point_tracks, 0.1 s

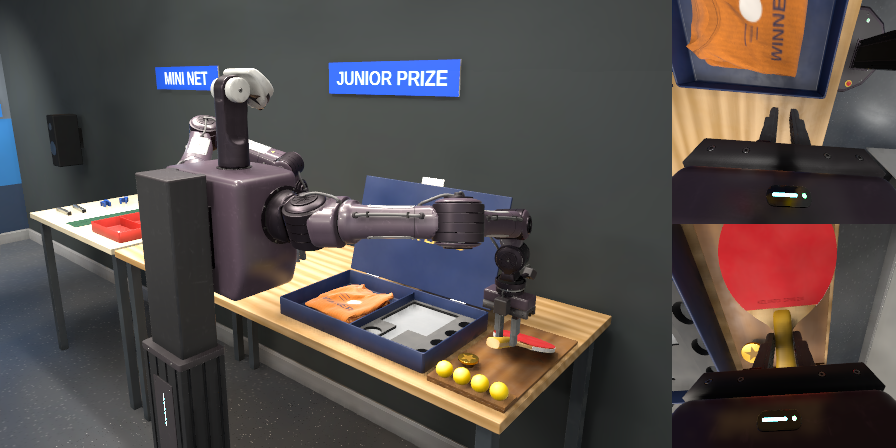R 408 274 1314, 1 96 27, 72 17 -67, 25. L -112 101 1681, 6 97 22, -69 20 -70, 16. Base. Camera 1500, -1 -96 -27
0: (508.7, 290.8, 1.282)
1: (496.5, 334.5, 1.329)
2: (514.1, 340.4, 1.298)
10: (295.7, 217.8, 1.654)
11: (294.3, 257.3, 1.668)
12: (302.9, 254.5, 1.693)
base: (0.000, 0.000, 0.000)

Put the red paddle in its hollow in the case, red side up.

0: (505.6, 287.0, 1.271)
1: (498.2, 332.7, 1.310)
2: (506.1, 335.3, 1.296)
10: (295.6, 217.8, 1.654)
11: (294.3, 257.3, 1.668)
12: (302.9, 254.5, 1.693)
